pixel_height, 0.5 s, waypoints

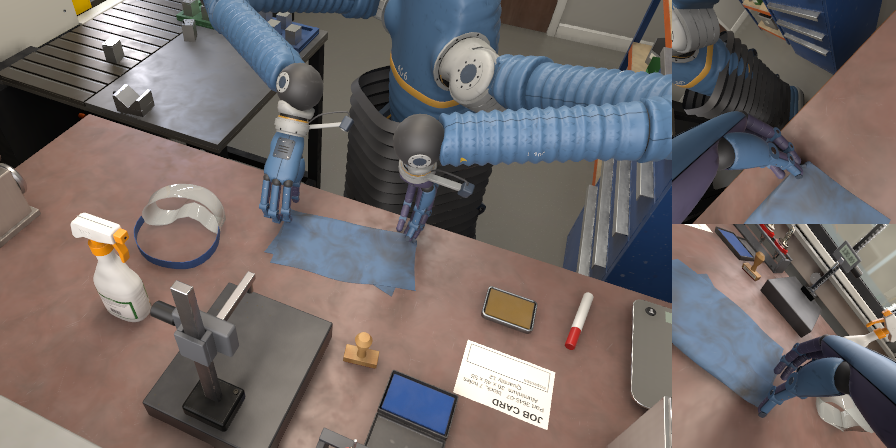R -61 725 732, 0 100 0, -30 0 -95, 44, tips 15 12 144, 23 71 142, 6 71 142, -11 72 137. L 182 737 682, -15 94 -30, -41 -33 -85, 0, tips 15 -31 144, 22 -43 142, 7 -43 143, -10 -41 138. Camera 769, 3 73 69, 100 -4 0

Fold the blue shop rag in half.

R291211024500497500501t500499500i500500500m500501500r500500500 L411231032t501483499i498506497m499506497r500500500
